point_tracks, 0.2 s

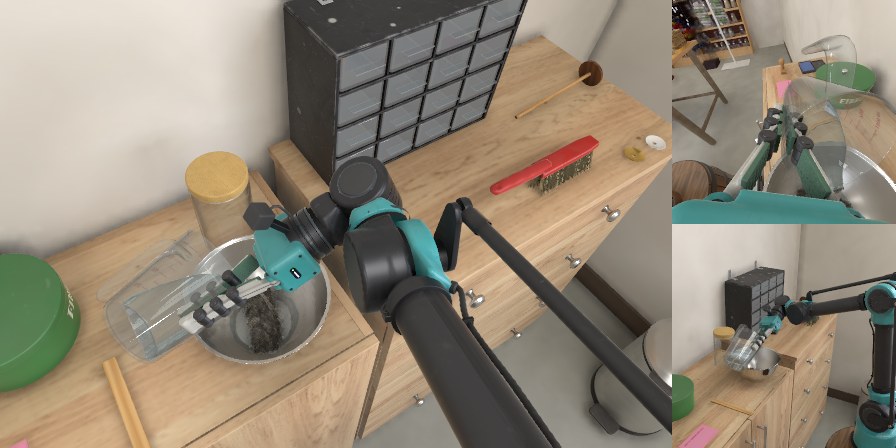R -172 111 615, -82 57 4, -33 -54 77, 4. Camera 785, 4 -59 -81
0: (274.5, 258.2, 0.610)
1: (196.0, 320.2, 0.606)
2: (193.7, 306.7, 0.625)

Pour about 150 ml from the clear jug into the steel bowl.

0: (276.0, 258.7, 0.612)
1: (196.6, 318.7, 0.608)
2: (194.6, 307.6, 0.623)
